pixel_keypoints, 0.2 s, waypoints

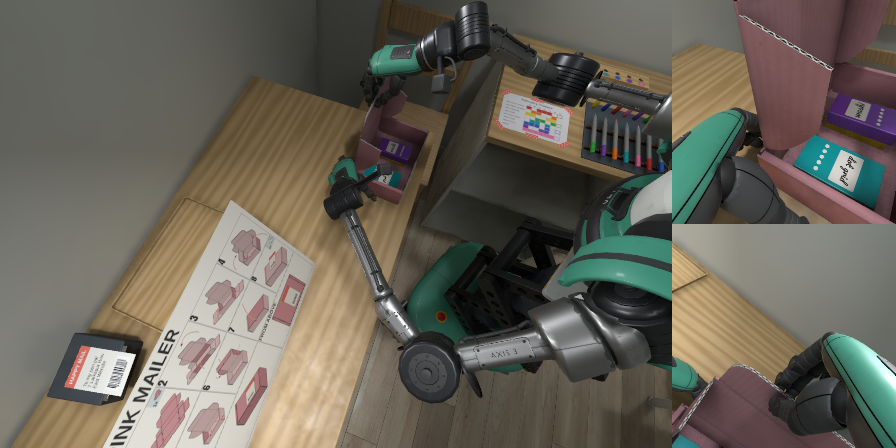R 84 -264 667, -16 33 93, -93 -35 -4, 0, tips 16 40 124, 21 53 125, 5 52 125, -13 50 121, -28 50 109. L 70 -118 824, 46 11 88, 43 84 -32, 96, tips 15 13 123, 21 -106 124, 4 -106 125, -12 -107 122, -28 -105 102. Base. Camera 1570, 2 -37 -93

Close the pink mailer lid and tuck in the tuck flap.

R556244498542318499533313499t503529486i499486493m500493496r500497498l500500500 L506414500t500500500i500501501m500500500r500500500l500500500 B500500500
